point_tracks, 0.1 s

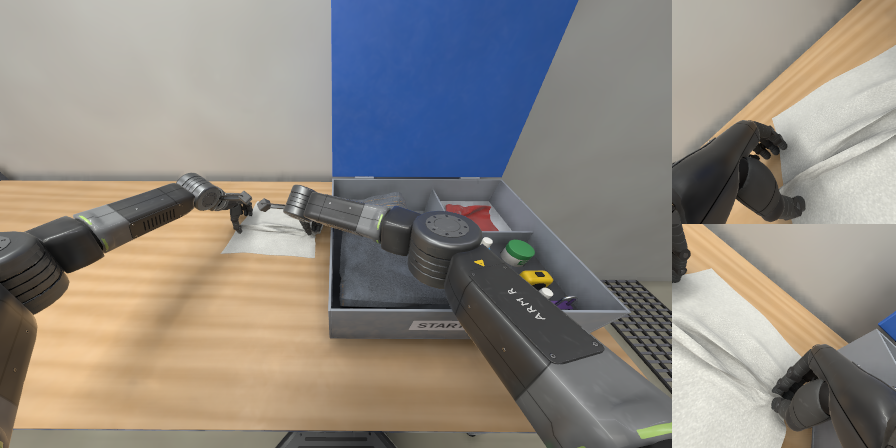R -85 16 726, 0 70 71, 7 -71 70, 0, tips 15 34 124, 22 48 125, 4 47 125, -12 47 122, -28 77 110. L -304 -10 742, 0 71 70, -8 70 -71, 66, tips 15 -6 124, 21 -87 125, 4 -88 126, -12 -88 122, -26 -86 110. Base. Head 0 38. Camera 527, 0 -72 -69
0: (305.3, 199.1, 0.641)
1: (308.4, 230.2, 0.719)
2: (309.4, 225.7, 0.733)
3: (0.015, 0.034, 0.124)
4: (0.022, 0.048, 0.125)
5: (0.004, 0.047, 0.125)
6: (-0.012, 0.047, 0.122)
7: (-0.028, 0.077, 0.110)
10: (231.4, 190.5, 0.658)
11: (238.2, 229.4, 0.711)
12: (247.8, 211.4, 0.772)
13: (0.015, -0.006, 0.124)
14: (0.021, -0.087, 0.125)
15: (0.004, -0.088, 0.126)
16: (-0.012, -0.088, 0.122)
17: (-0.026, -0.086, 0.110)
base: (0.000, 0.000, 0.000)
head: (0.001, 0.665)

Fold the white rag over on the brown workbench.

0: (305.8, 200.3, 0.644)
1: (308.9, 231.2, 0.722)
2: (309.8, 226.7, 0.736)
3: (0.022, 0.081, 0.095)
4: (0.017, 0.021, 0.109)
5: (0.005, 0.032, 0.116)
6: (-0.013, 0.048, 0.122)
7: (-0.028, 0.076, 0.110)
10: (232.4, 190.5, 0.661)
11: (239.0, 229.2, 0.715)
12: (248.5, 211.2, 0.776)
14: (0.021, -0.087, 0.126)
16: (-0.012, -0.087, 0.122)
17: (-0.027, -0.090, 0.109)
head: (0.003, 0.664)
